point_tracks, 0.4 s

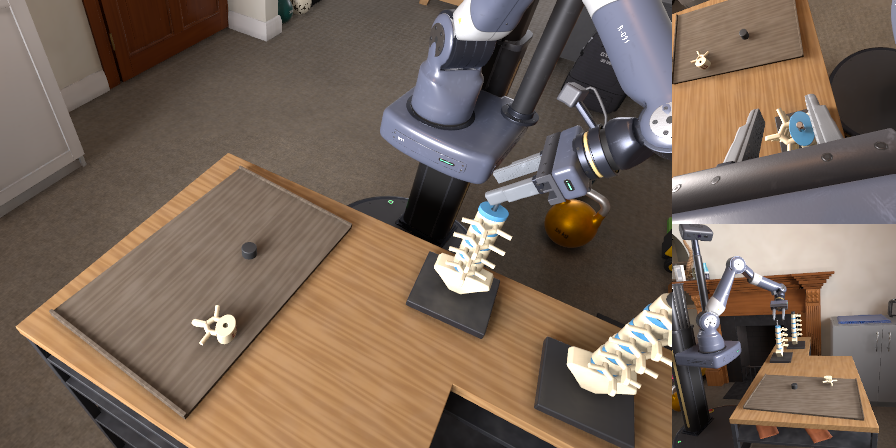R 246 -58 681, -68 24 69, 44 -63 65, 48. Base. Camera 716, 9 -68 -73
0: (583.1, 156.8, 0.597)
1: (494.0, 197.7, 0.659)
2: (503.0, 172.0, 0.702)
base: (0.000, 0.000, 0.000)

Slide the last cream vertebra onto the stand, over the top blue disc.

0: (510.9, 170.7, 0.586)
1: (428.1, 216.7, 0.643)
2: (440.7, 185.1, 0.692)
